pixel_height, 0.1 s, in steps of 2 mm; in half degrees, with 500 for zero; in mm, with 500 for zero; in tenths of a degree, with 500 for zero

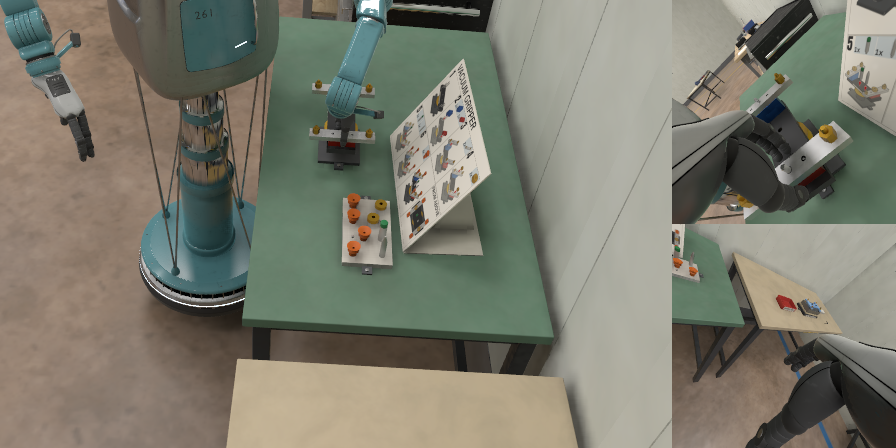R -442 1045 1198, 0 100 0, 58 0 -81, 96, tips 15 -12 123, 21 106 124, 4 106 125. L 116 1233 1486, 2 100 0, 2 0 -100, 46, tips 15 -16 124, 21 -78 125, 4 -77 125. Base. Camera 2198, 6 72 69, 100 -8 0

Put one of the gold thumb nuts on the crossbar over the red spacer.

L343125495500500500501t500500500i500500500m500500500 B500500500
